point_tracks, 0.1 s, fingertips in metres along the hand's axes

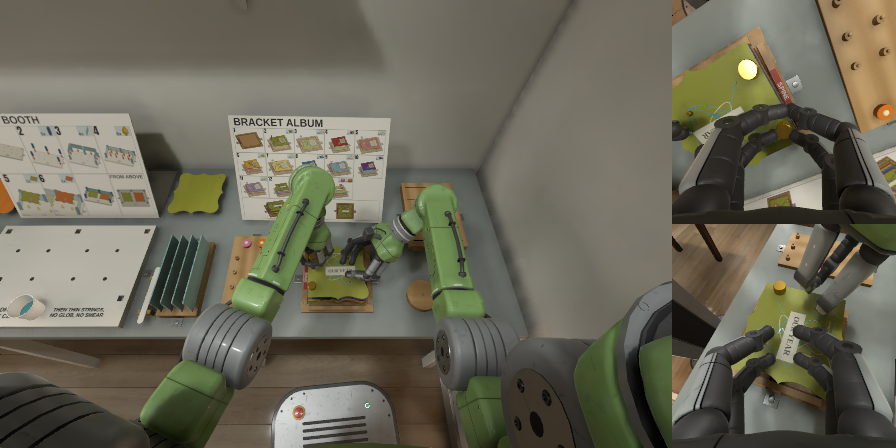R 40 108 760, -67 58 46, -34 -79 51, 20, tips 19 -18 147, 18 18 147, -18 19 147, -18 -19 147. L -66 88 784, -7 64 76, -88 -40 25, 0, tips 18 8 141, 18 -3 139, -18 -14 145, -18 14 145. Base. Head -5 57. Camera 774, 0 -54 -84
0: (386.9, 239.4, 0.704)
1: (353.8, 273.2, 0.750)
2: (348.0, 259.5, 0.770)
3 thumb: (0.019, -0.018, 0.147)
4 index: (0.018, 0.018, 0.147)
5 middle: (-0.018, 0.019, 0.147)
6 ring: (-0.018, -0.019, 0.147)
10: (309.7, 228.0, 0.692)
11: (306.0, 255.8, 0.786)
12: (312.7, 259.1, 0.781)
13 thumb: (0.018, 0.008, 0.141)
14 index: (0.018, -0.003, 0.139)
15 middle: (-0.018, -0.014, 0.145)
16 ring: (-0.018, 0.014, 0.145)
base: (0.000, 0.000, 0.000)
head: (-0.088, 0.994)

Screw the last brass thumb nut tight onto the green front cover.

0: (386.8, 241.5, 0.708)
1: (354.1, 275.2, 0.753)
2: (348.2, 261.4, 0.774)
4 index: (0.018, 0.018, 0.146)
5 middle: (-0.018, 0.021, 0.147)
6 ring: (-0.018, -0.023, 0.148)
10: (309.4, 228.6, 0.692)
11: (302.6, 254.9, 0.788)
12: (315.4, 261.2, 0.779)
13 thumb: (0.018, 0.021, 0.146)
14 index: (0.018, -0.020, 0.145)
15 middle: (-0.018, -0.017, 0.145)
16 ring: (-0.018, 0.017, 0.145)
